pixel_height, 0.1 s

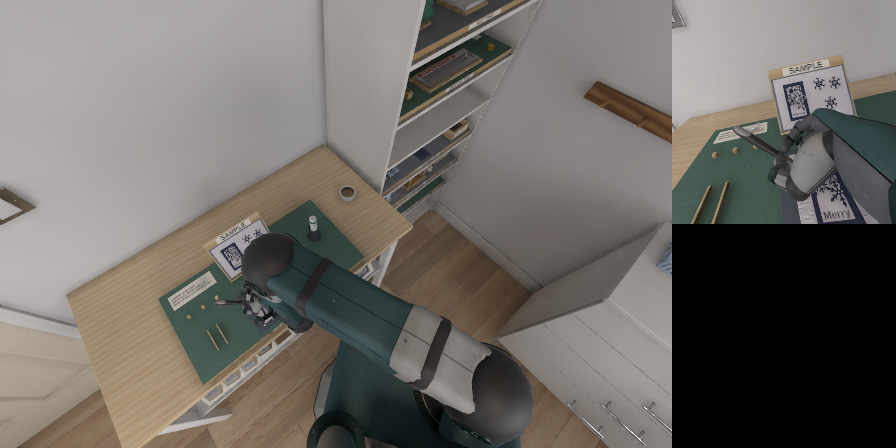R -285 900 243, -76 62 -19, -24 0 97, 0, tips 20 35 106, 20 57 108, 6 45 63. Base. Camera 971, 0 86 50, 100 0 0

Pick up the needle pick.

R243301057500501500499t502514492i501488493m500500500 B500500500
